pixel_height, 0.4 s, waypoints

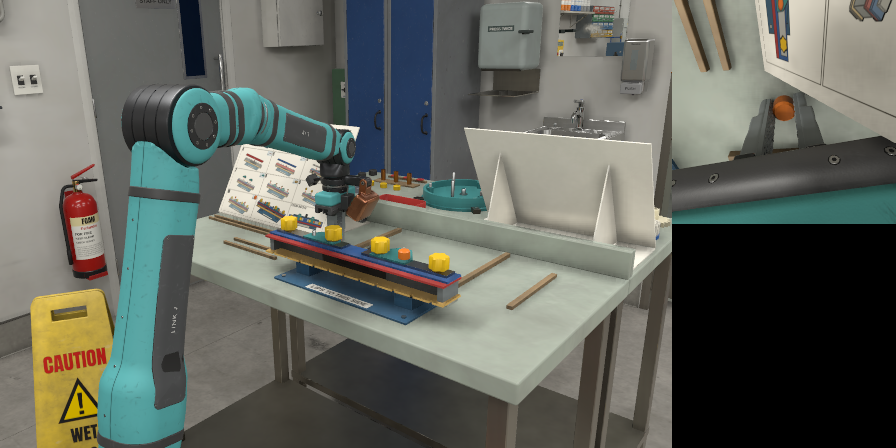R -11 462 1380, 0 100 0, 54 0 84, 21. Base. Camera 477, -1 30 96, 100 3 0

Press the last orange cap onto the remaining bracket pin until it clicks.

R333197119500495500479 B500500500
